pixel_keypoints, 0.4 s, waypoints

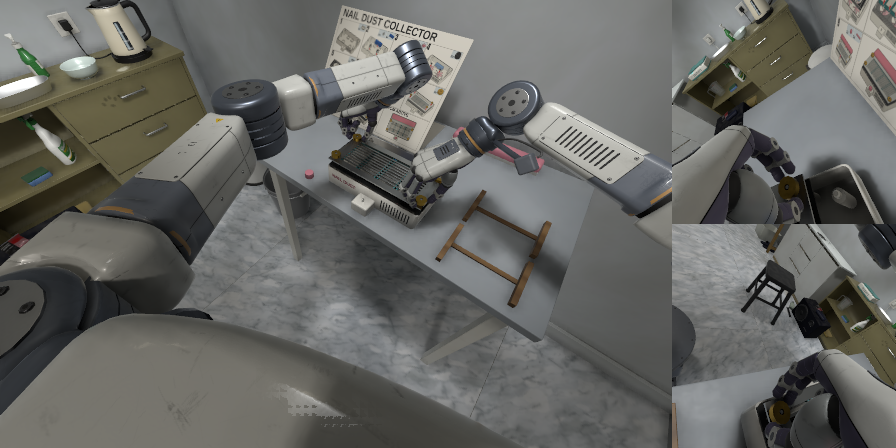R 188 -54 565, -2 58 81, -100 6 -6, 26, tips 15 26 124, 24 67 125, 7 67 125, -10 40 66, -21 39 60. L 59 -241 698, 0 58 82, 87 40 -29, 25, tips 16 -27 124, 24 -67 125, 6 -66 125, -10 -40 66, -22 -39 59. Base. Head 23 54. Camera 520, 0 -58 -81

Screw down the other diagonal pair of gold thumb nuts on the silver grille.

R602396502593460502576463501t500500500i500496500m500496500r500500500l500500500 L524300500526369504515364496t500487496i499508498m500509497r500499498l501500499 B500500500
